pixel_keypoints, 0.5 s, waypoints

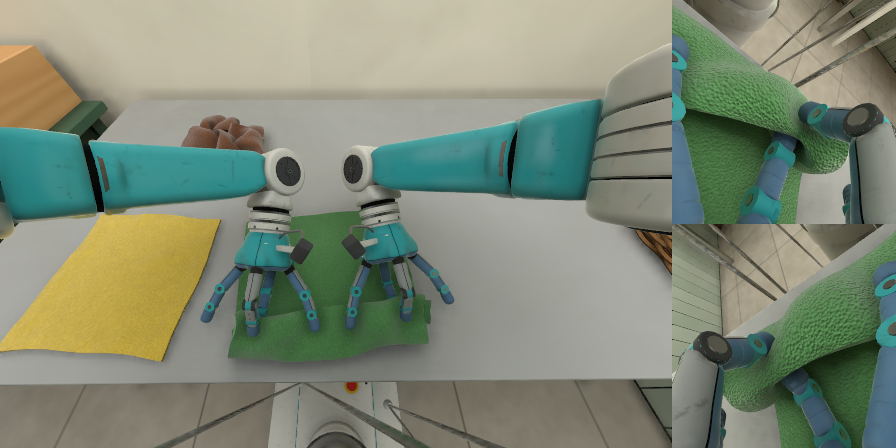R 94 126 352, 19 98 -7, -12 9 99, 7, tips 0 -17 123, 75 0 122, 0 4 115, -76 0 122. L -108 138 342, -8 99 -8, -3 -8 -100, 6, tips 0 22 124, 78 0 120, 0 3 124, -77 0 121. Base. Head 0 54. Camera 395, 0 -58 -81

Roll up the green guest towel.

R553500419566622516560612495t500513493i500500500m500493498r501500500 L425514424419648476429627519t500490499i521500485m500476497r481500488 B500500500
